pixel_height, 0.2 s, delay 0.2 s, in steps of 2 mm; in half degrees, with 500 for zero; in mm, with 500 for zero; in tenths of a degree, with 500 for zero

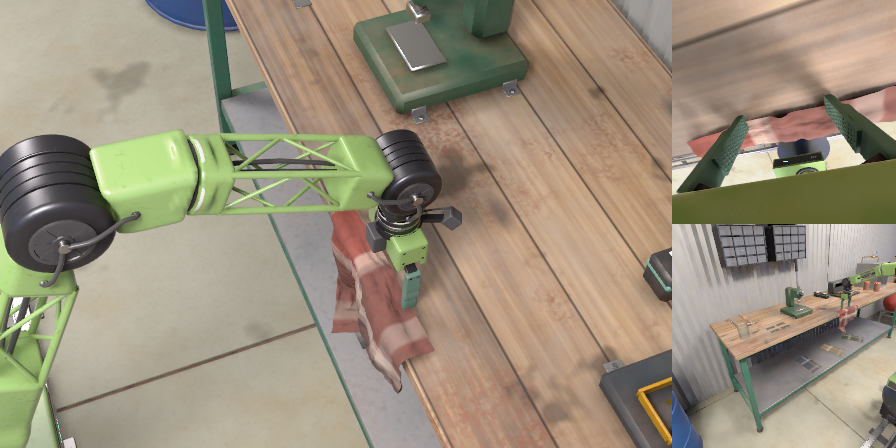R 91 1270 859, 0 100 0, 36 0 -93, 103. Base. Camera 2168, 0 80 60, 100 0 0

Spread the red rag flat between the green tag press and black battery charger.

R378277447500500500501 B500500500
